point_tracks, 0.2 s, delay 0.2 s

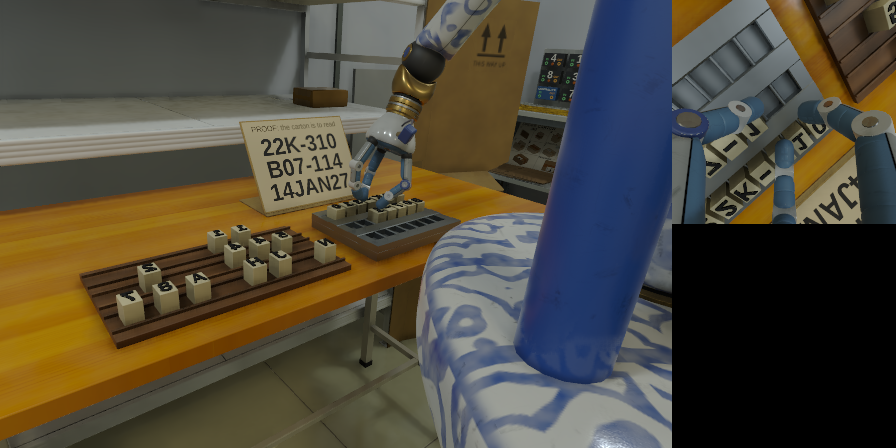R 57 -51 784, -38 92 11, -86 -39 32, 36, tips 0 -27 146, 19 11 144, -25 15 146. Base. Camera 315, 5 -93 -37
0: (392.9, 131.7, 0.771)
1: (380.6, 200.6, 0.775)
2: (353.2, 189.1, 0.793)
3: (0.000, -0.027, 0.146)
4: (0.019, 0.011, 0.144)
5: (-0.025, 0.015, 0.146)
base: (0.000, 0.000, 0.000)

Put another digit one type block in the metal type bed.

0: (347.4, 127.4, 0.734)
1: (336.2, 200.3, 0.737)
2: (305.7, 187.1, 0.757)
3: (0.000, -0.029, 0.146)
4: (0.025, 0.014, 0.146)
